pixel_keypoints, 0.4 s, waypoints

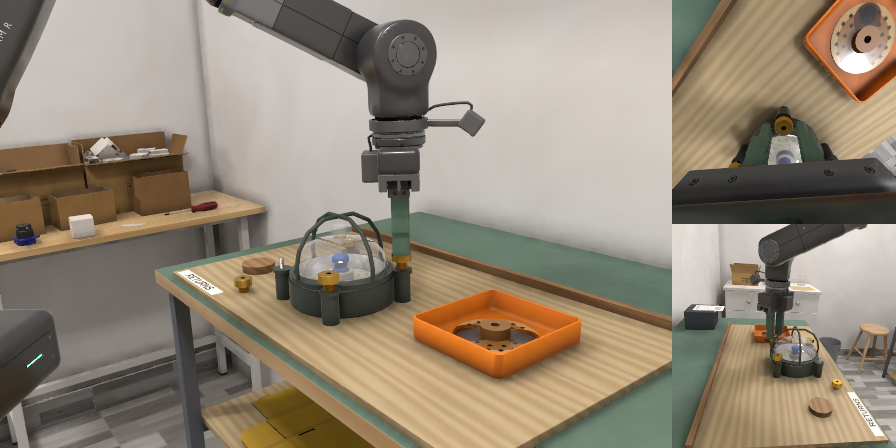R 81 21 768, 5 97 24, -11 25 -96, 32. Camera 298, -5 -97 -24

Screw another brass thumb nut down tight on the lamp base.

R561375499548515490581524508
